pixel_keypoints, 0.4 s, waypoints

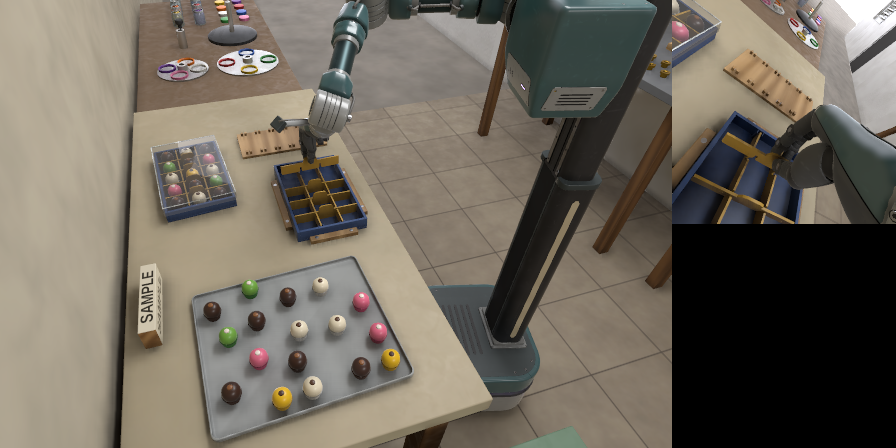R -64 -165 1103, -3 67 74, -29 -71 64, 0, tips 15 40 124, 24 53 126, 6 53 125, -10 42 56, -22 42 51. Base. Camera 1559, 0 -73 -68

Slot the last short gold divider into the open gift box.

R471349515473412514471405514t502514495i498492497m499493497r500500500l500500500 B501499500
